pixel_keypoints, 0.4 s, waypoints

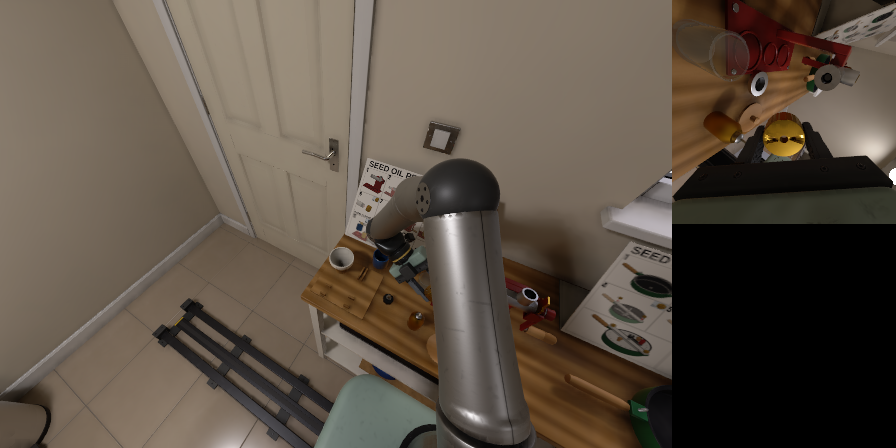R 268 184 676, 66 75 -6, 58 -56 -59, 52. Base. Head 29 49. Camera 1588, 0 -66 -76

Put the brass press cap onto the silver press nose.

R573545556605593503617566541 B500500500
